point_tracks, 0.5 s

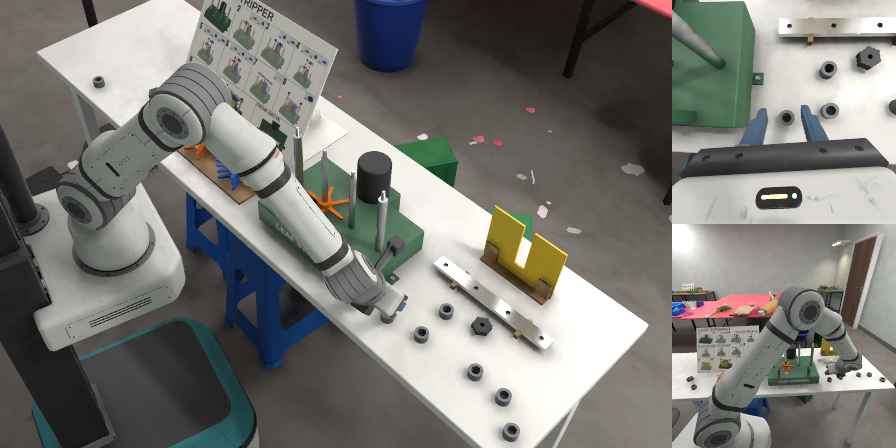R 99 139 1455, 34 24 91, 76 50 -41, 46. Base. Camera 1252, 1 -66 -75
0: (368.3, 286.2, 1.346)
1: (373.7, 287.3, 1.469)
2: (401.2, 305.9, 1.442)
base: (0.000, 0.000, 0.000)

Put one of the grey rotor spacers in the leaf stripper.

0: (369.7, 288.9, 1.352)
1: (375.0, 289.9, 1.474)
2: (402.4, 308.5, 1.447)
